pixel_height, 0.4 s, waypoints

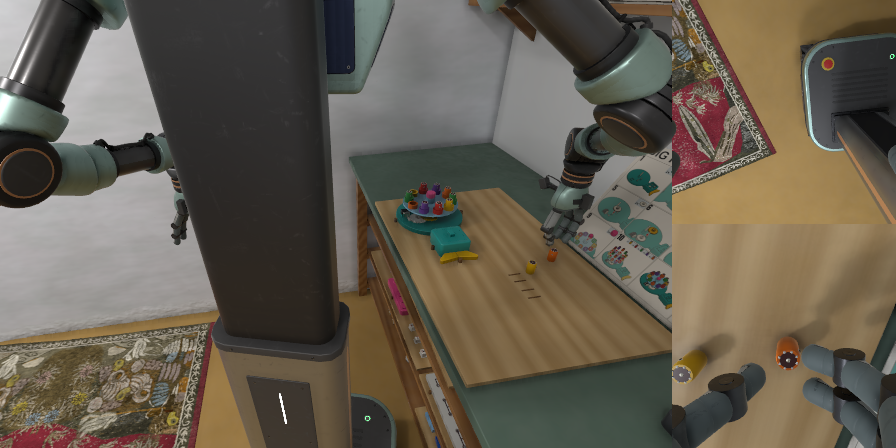R 513 528 726, 0 100 0, 90 0 44, 22, tips 0 -20 146, 12 19 147, -12 19 146. L -341 497 719, 0 100 0, 95 0 -32, 126, tips 0 75 145, 12 -74 147, -12 -74 147. Base. Camera 608, -2 54 84, 100 4 0

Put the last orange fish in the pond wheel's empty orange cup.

R557238079500500500499t500500500i500500500m500500501 L203240110500500500500 B500500500
